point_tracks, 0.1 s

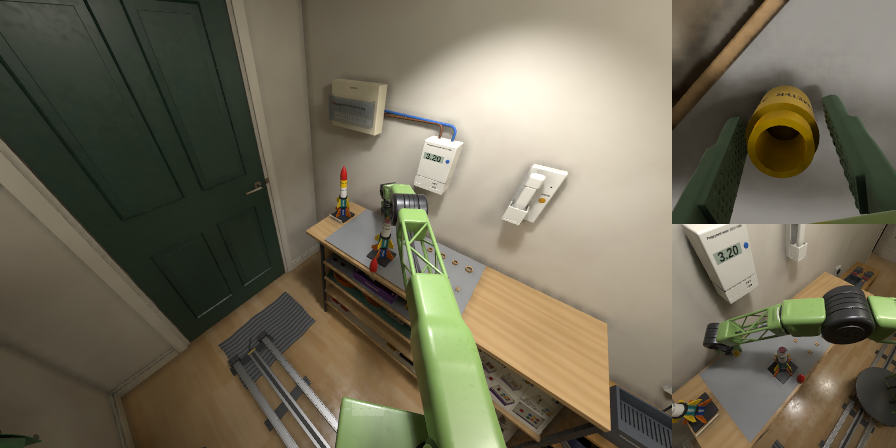R 339 -13 1437, 16 73 66, 30 60 -74, 56. Base. Camera 931, 0 -78 -63
0: (387.8, 206.4, 1.357)
1: (385.2, 217.6, 1.465)
2: (390.8, 224.6, 1.409)
base: (0.000, 0.000, 0.000)

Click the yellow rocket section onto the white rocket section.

0: (387.7, 206.9, 1.360)
1: (385.1, 218.0, 1.467)
2: (390.7, 225.1, 1.411)
